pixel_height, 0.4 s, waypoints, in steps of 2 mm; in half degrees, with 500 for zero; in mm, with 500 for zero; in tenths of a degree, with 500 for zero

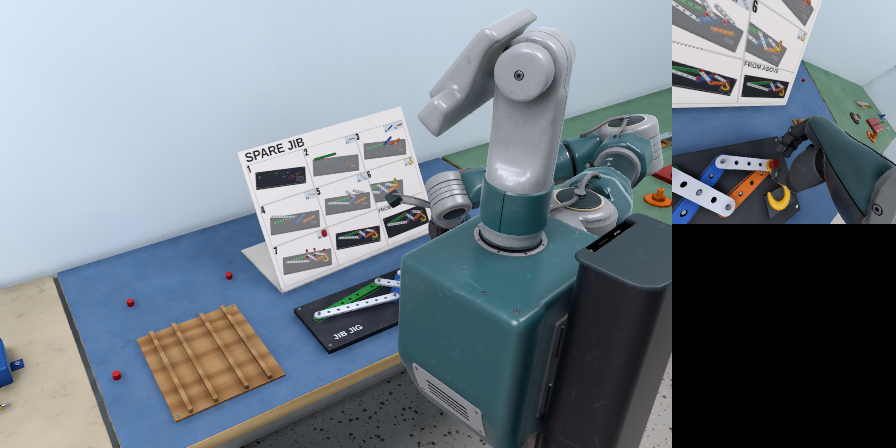R 199 757 1099, 0 100 0, 23 0 97, 21, tips 15 29 125, 24 64 126, 6 64 126, -10 41 65, -21 39 59. Base. Camera 1615, -1 53 85, 100 2 0

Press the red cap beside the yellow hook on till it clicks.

R440250425500500500501t500500500i500499500r500499501l500501500 B500500500
